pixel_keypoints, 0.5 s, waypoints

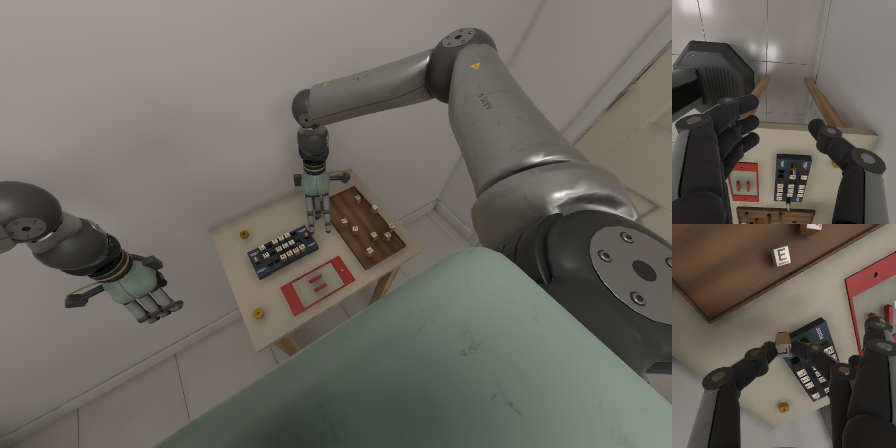R -59 -43 756, -2 69 72, 16 71 -68, 10, tips 0 -15 144, 23 86 142, 0 13 146, -23 79 145. L -388 160 556, 0 56 83, -52 -71 48, 52, tips 0 35 145, 23 -34 147, 0 -34 147, -23 -34 147. Base. Head -31 56. Camera 1499, 0 -56 -83

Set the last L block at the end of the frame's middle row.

R456459488459506475462511485t500511496i500496501m500481492r500500500 L291573500325587497331623503t500499500i500500500m500500500r500500500 B500499500
